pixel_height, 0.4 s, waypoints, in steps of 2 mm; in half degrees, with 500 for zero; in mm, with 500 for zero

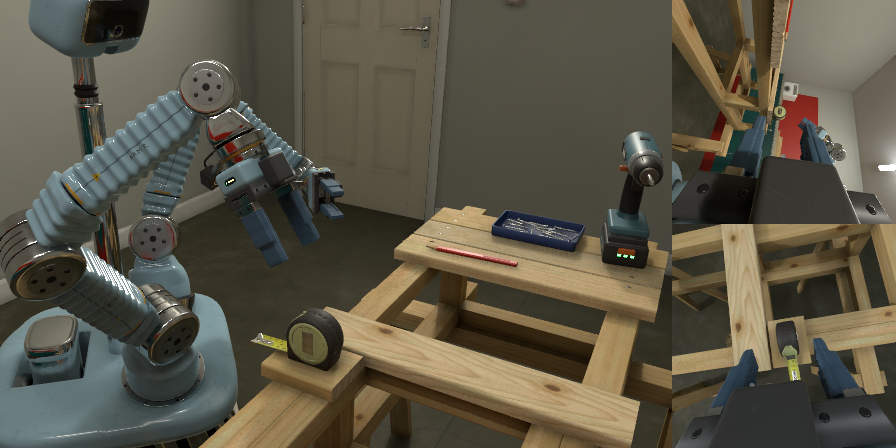R -52 338 753, 47 84 -27, -49 0 -87, 68. L 8 483 1298, 35 -1 -94, 0 -100 1, 44. Camera 1303, 1 38 93, 100 -2 0

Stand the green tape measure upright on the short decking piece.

done
